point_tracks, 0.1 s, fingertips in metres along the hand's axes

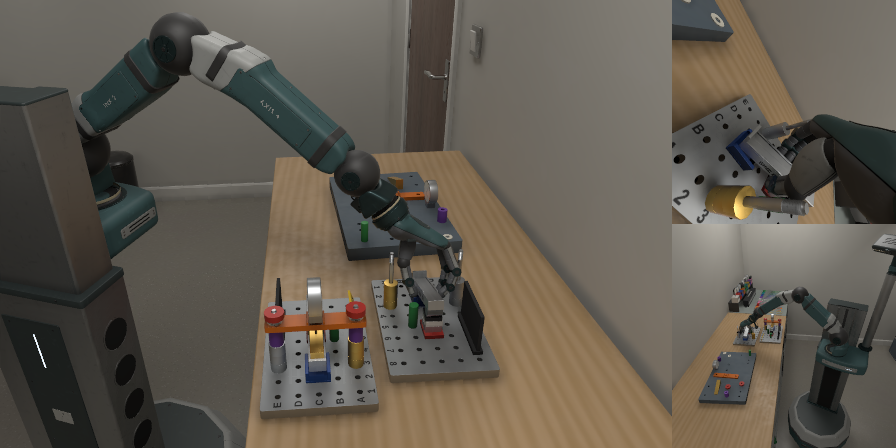R 157 112 918, 5 99 15, 100 -6 6, 32, tips 15 24 124, 21 70 125, 4 71 126. Base. Camera 596, -2 -89 -46
0: (423.7, 219.2, 0.900)
1: (410.8, 288.6, 0.917)
2: (440.3, 286.6, 0.920)
3 thumb: (0.015, 0.024, 0.124)
4 index: (0.021, 0.070, 0.125)
5 middle: (0.004, 0.071, 0.126)
base: (0.000, 0.000, 0.000)

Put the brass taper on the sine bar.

0: (424.0, 217.7, 0.899)
1: (410.8, 287.2, 0.915)
2: (440.7, 285.3, 0.918)
